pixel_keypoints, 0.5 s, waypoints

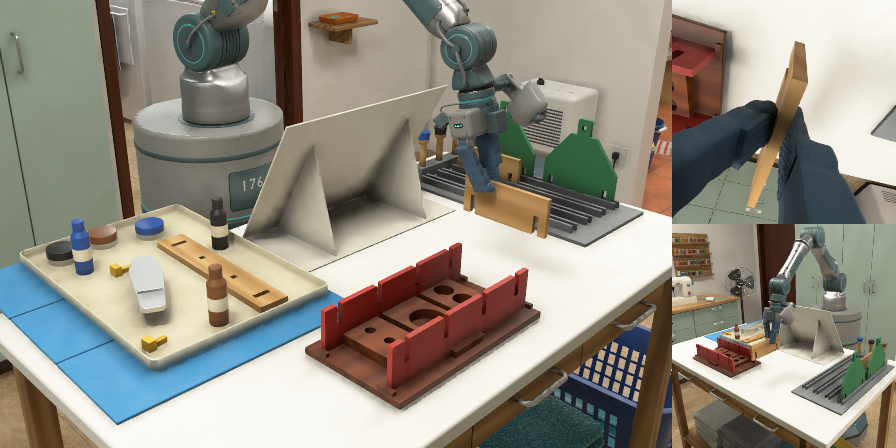R 273 -63 1365, 20 96 22, 72 -29 63, 8. Base. Camera 1513, -1 -91 -41

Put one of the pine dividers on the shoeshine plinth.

R593371376602486380610480378 B500500500
